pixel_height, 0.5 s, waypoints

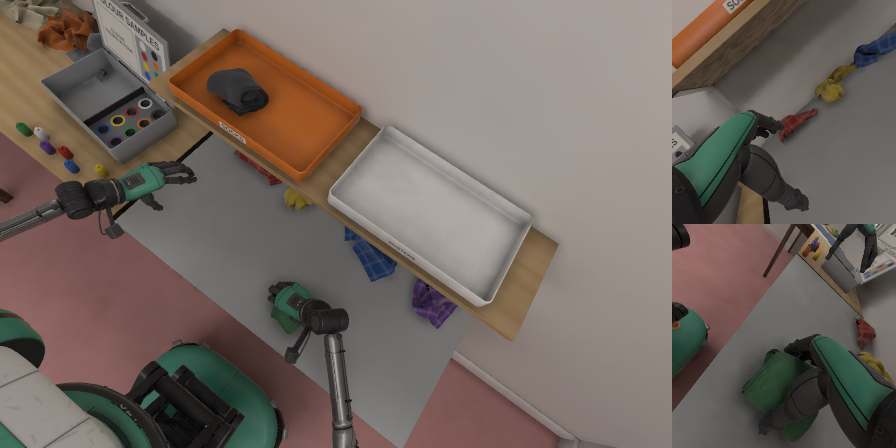R -16 964 166, 1 100 1, -79 0 62, 96, tips 15 -12 123, 21 105 124, 4 106 125, -12 107 122, -28 101 104. L -318 857 442, 33 91 26, -71 42 -57, 96, tips 15 12 123, 21 -104 125, 4 -107 125, -13 -107 122, -28 -104 102. Base. Camera 978, 10 91 40, 99 -11 0

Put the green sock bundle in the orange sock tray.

R288310014500500500460t500527501i500476501m500477500r500478500l500479505 L175191121t500500500i500499499m500501500r500501500l500500501 B500500500
